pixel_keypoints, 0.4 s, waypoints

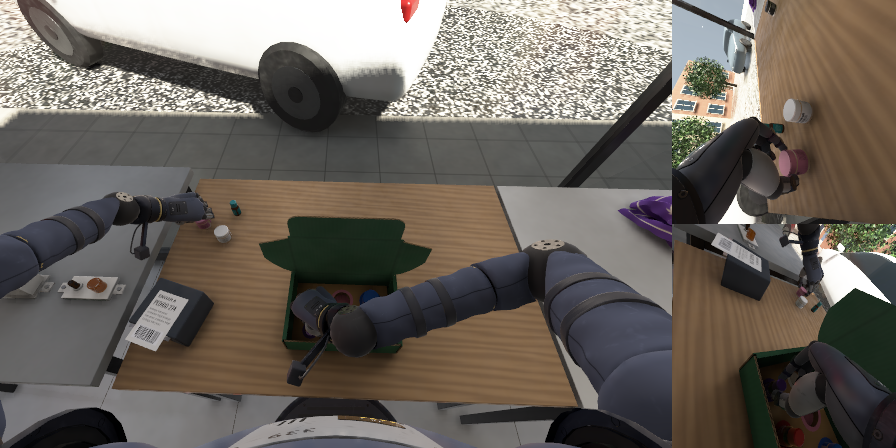R -58 220 635, -2 58 82, -68 -60 41, 7, tips 15 31 124, 16 59 126, 7 45 63, -10 42 56, -22 41 51. L -387 -16 834, -11 11 99, -97 18 -13, 23, tips 14 -19 125, 15 -71 126, 6 -43 74, -10 -40 66, -22 -39 59. Base. Head 0 54. Camera 705, 0 -58 -81

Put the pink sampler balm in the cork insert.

R469619500478656498468639502t500498500i500502500m500499500r500500500l500500500 L344469466357481472366479469t501486497i501514496m500500496r500500496l501499497 B500500500 E500499
